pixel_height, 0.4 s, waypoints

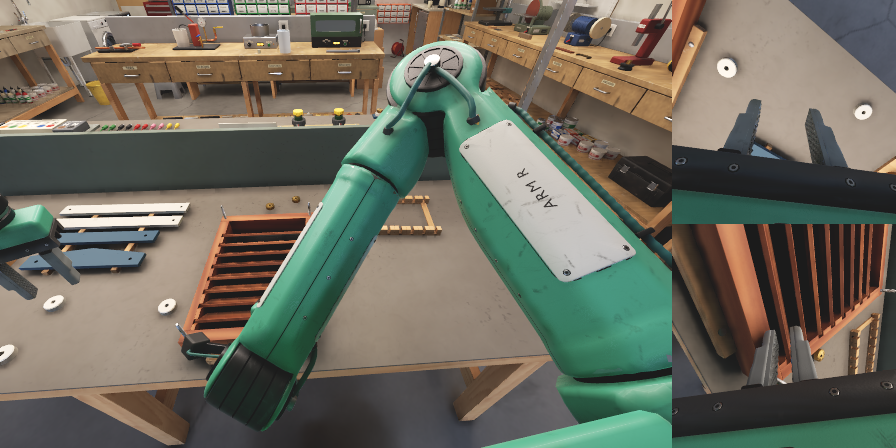R -97 465 255, -5 70 71, -5 -71 70, 13. L -444 360 260, 1 100 0, -87 1 -49, 45. Base. Head -10 42. Camera 542, 0 67 74, 100 0 0

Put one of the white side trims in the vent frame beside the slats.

R280316138499502501500 L049282182 B500500500
